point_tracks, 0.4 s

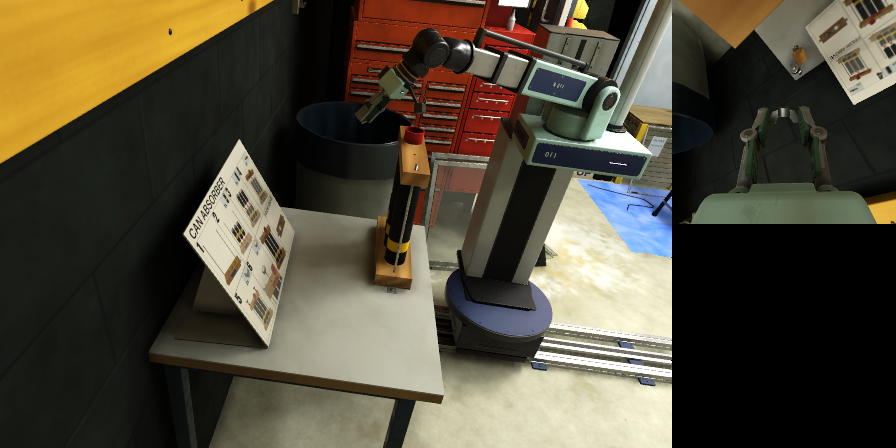R 79 -286 1206, -65 59 47, -50 13 -86, 37. Camera 731, 9 -83 -54
0: (397.5, 80.4, 1.149)
1: (369.6, 115.0, 1.230)
2: (359.9, 113.3, 1.181)

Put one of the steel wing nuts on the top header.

0: (450.4, 90.7, 1.102)
1: (404.0, 106.4, 1.161)
2: (402.6, 107.8, 1.144)
